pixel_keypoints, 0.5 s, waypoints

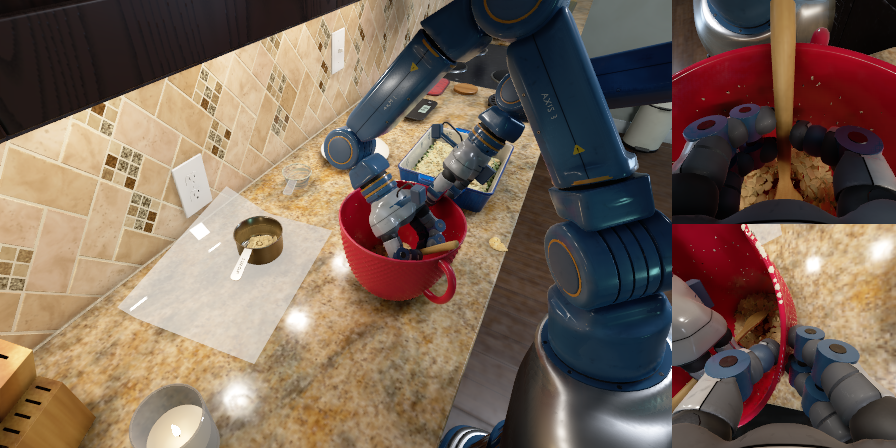R 191 -55 724, -52 69 51, 54 -20 82, 1, tips 0 -13 117, 15 11 120, -15 11 120. L 147 47 656, 56 83 2, -71 50 -50, 8, tips 0 16 107, 16 -15 108, -15 -16 108. Camera 1491, 1 -75 -66

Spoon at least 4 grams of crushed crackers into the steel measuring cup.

R644380501598456504601454497t500506496i500496498m501498499 L543456493582544505588534499t500497498i500503499m500502499
